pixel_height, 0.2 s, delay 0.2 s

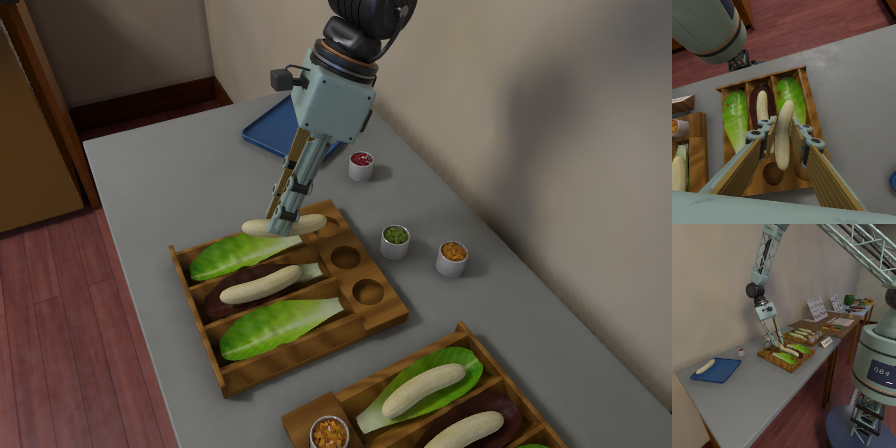R -63 575 562, -35 90 -26, -15 22 96, 28. Base. Camera 689, 3 73 69, 100 -4 0

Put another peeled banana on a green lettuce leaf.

R276269111497473499499 B500500500
